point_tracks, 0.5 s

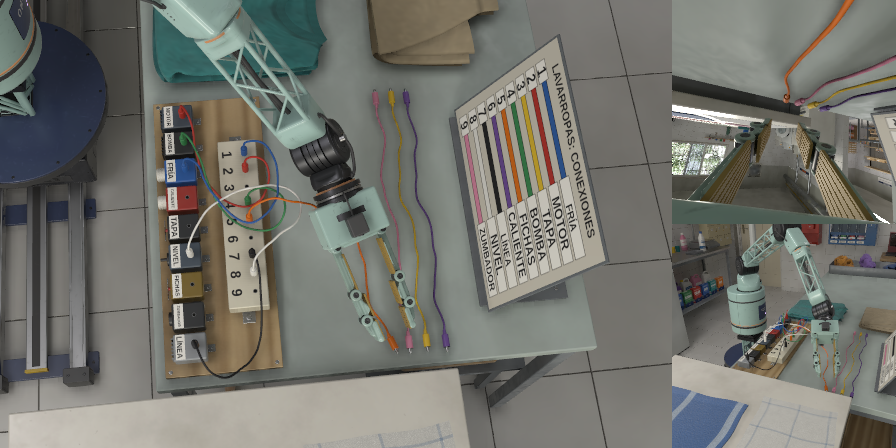R 100 176 1653, 38 92 5, 91 -38 17, 48. Base. Camera 1686, 4 -34 -94
0: (364.8, 259.2, 1.647)
1: (373.0, 328.0, 1.648)
2: (407.0, 312.7, 1.659)
base: (0.000, 0.000, 0.000)

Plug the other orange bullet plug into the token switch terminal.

0: (363.8, 262.5, 1.654)
1: (373.6, 330.9, 1.654)
2: (407.0, 314.8, 1.667)
